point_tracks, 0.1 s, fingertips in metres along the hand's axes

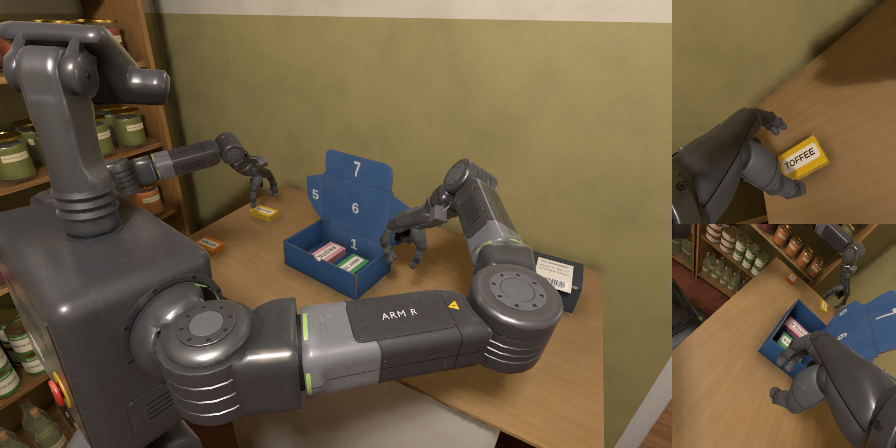R 142 75 817, -1 87 49, -84 -27 47, 32, tips 15 23 124, 24 70 125, 6 70 125, -10 41 66, -21 39 60. L -237 -84 1251, -1 87 49, -51 41 -75, 83, tips 15 2 124, 24 -96 126, 6 -96 126, -10 -40 66, -22 -39 59. Base. Camera 1469, 1 -87 -49
0: (407.1, 208.2, 0.758)
1: (412.7, 262.2, 0.804)
2: (390.4, 254.6, 0.829)
3 thumb: (0.015, 0.023, 0.124)
4 index: (0.024, 0.070, 0.125)
5 middle: (0.006, 0.070, 0.125)
6 ring: (-0.010, 0.041, 0.066)
7 little: (-0.021, 0.039, 0.060)
10: (259.3, 162.5, 1.193)
11: (251.9, 203.2, 1.212)
12: (272.4, 191.7, 1.290)
13 thumb: (0.015, 0.002, 0.124)
14 index: (0.024, -0.096, 0.126)
15 middle: (0.006, -0.096, 0.126)
16 ring: (-0.010, -0.040, 0.066)
17 little: (-0.022, -0.039, 0.059)
base: (0.000, 0.000, 0.000)

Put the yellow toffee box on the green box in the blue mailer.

0: (407.0, 208.2, 0.758)
1: (412.7, 262.2, 0.804)
2: (390.3, 254.5, 0.829)
10: (260.0, 171.3, 1.205)
11: (253.4, 211.1, 1.227)
12: (272.3, 200.1, 1.300)
13 thumb: (0.015, -0.003, 0.124)
14 index: (0.024, -0.092, 0.126)
15 middle: (0.006, -0.092, 0.126)
17 little: (-0.021, -0.039, 0.059)
